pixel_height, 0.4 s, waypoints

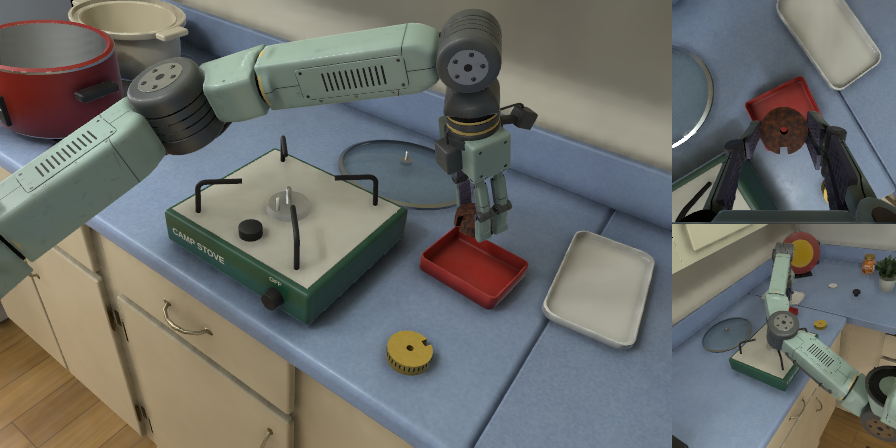R 223 453 616, 26 96 11, 37 0 -93, 56. Base. Camera 575, 4 62 78, 100 -6 0

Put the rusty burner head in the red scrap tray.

R476233082500507498490 B500500500
